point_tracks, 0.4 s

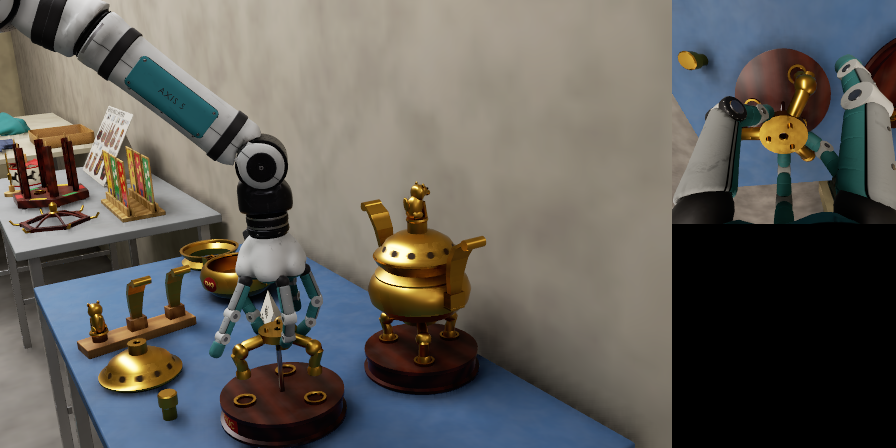R -86 155 1083, 6 96 28, 85 9 -51, 51, tips 0 -33 146, 89 -29 145, 20 27 147, -20 28 146, -100 -33 140. Base. Camera 587, -6 -96 -28
0: (269.4, 251.2, 1.050)
1: (257.4, 324.3, 1.102)
2: (296.5, 332.3, 1.065)
3: (0.000, -0.033, 0.146)
4: (0.089, -0.029, 0.145)
5: (0.020, 0.027, 0.147)
6: (-0.020, 0.028, 0.146)
7: (-0.100, -0.033, 0.140)
base: (0.000, 0.000, 0.000)

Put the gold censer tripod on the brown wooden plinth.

0: (269.3, 253.5, 1.053)
1: (261.1, 327.4, 1.100)
2: (291.9, 333.9, 1.071)
3: (0.000, -0.005, 0.132)
5: (0.003, 0.007, 0.134)
6: (-0.004, 0.008, 0.134)
7: (-0.099, -0.032, 0.141)
